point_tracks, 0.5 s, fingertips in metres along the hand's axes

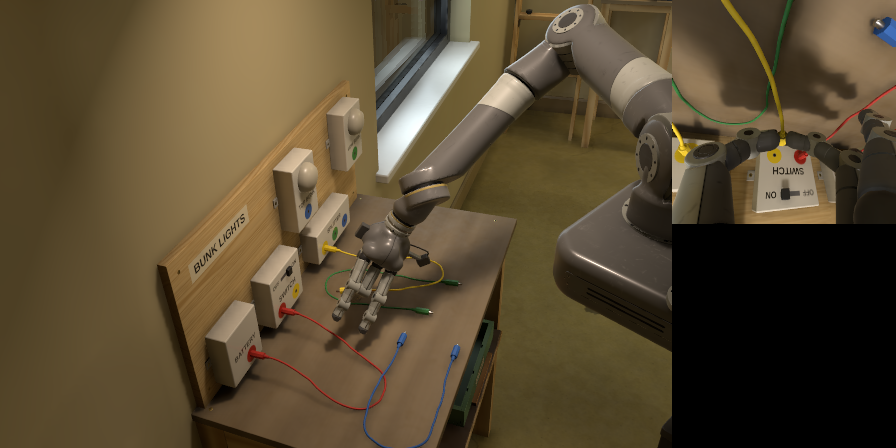R 36 140 1421, -49 75 45, -5 50 -87, 6, tips 0 -17 158, 30 104 172, 0 12 160, -30 103 172. Camera 976, -7 -82 -56
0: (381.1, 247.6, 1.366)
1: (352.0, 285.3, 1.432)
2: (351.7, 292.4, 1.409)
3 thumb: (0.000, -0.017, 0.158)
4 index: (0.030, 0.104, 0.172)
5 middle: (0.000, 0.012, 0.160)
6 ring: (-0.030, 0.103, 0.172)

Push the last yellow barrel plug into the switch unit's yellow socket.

0: (353.9, 263.3, 1.348)
1: (328.6, 294.9, 1.429)
2: (325.0, 300.3, 1.413)
3 thumb: (0.000, -0.004, 0.150)
4 index: (0.030, 0.100, 0.174)
5 middle: (0.000, -0.009, 0.148)
6 ring: (-0.030, 0.099, 0.175)
